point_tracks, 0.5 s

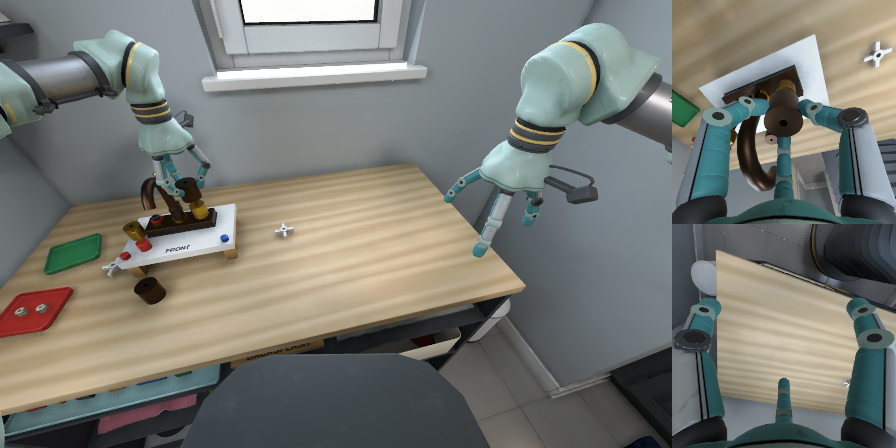R 277 -7 454, 0 73 69, -100 1 -1, 142, tips 0 -82 147, 71 41 147, -71 41 147. L -350 -93 570, -3 73 68, 92 -24 30, 38, tips 0 26 146, 24 -13 146, -24 -14 146. Base. Camera 510, 0 -72 -69
0: (517.3, 161.2, 0.371)
1: (527.3, 218.9, 0.455)
2: (440.6, 219.5, 0.453)
3: (0.000, -0.082, 0.147)
4: (0.071, 0.041, 0.147)
5: (-0.071, 0.041, 0.147)
10: (162.0, 132.8, 0.489)
11: (198.8, 180.9, 0.579)
12: (171.4, 185.7, 0.562)
13: (0.000, 0.026, 0.146)
14: (0.024, -0.013, 0.146)
15: (-0.024, -0.014, 0.146)
base: (0.000, 0.000, 0.000)

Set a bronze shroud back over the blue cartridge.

0: (517.4, 161.1, 0.371)
1: (527.5, 218.9, 0.454)
2: (440.7, 219.6, 0.453)
10: (166.1, 140.0, 0.500)
11: (197.9, 186.8, 0.588)
12: (177.9, 190.3, 0.575)
13: (0.000, 0.015, 0.142)
14: (0.009, -0.006, 0.140)
15: (-0.009, -0.005, 0.139)
